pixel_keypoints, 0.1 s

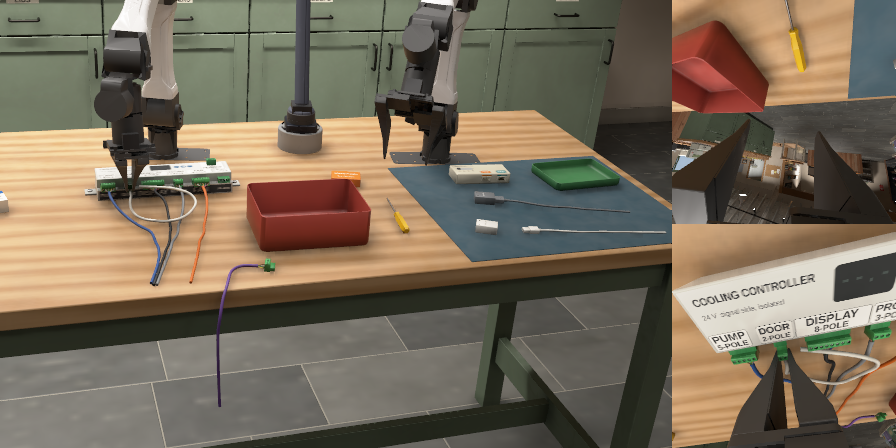R -391 -73 1773, 1 96 26, 95 -9 29, 9. L 129 -126 1725, -22 94 -26, 97 17 -20, 75. Camera 762, 6 -90 -43

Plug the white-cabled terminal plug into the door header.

R290346501288441502299440500 L581309500594403500544391500
